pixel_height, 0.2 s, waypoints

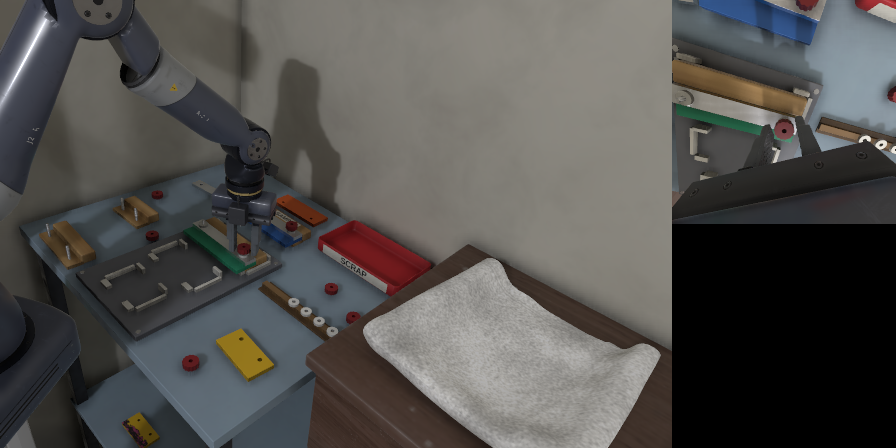R -119 594 829, 0 100 0, 99 0 -17, 33. Camera 652, 6 53 84, 99 -10 0

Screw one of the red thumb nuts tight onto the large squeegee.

R243246058500440500500
